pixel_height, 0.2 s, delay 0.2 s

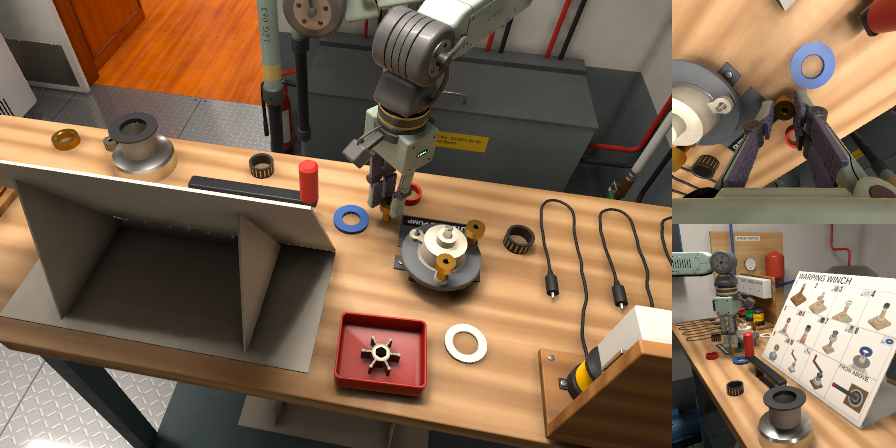R 90 531 494, -1 100 0, -59 0 81, 22. Base. Camera 587, 1 77 64, 100 -2 0

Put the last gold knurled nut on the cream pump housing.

R400191091500423500478 B500500500
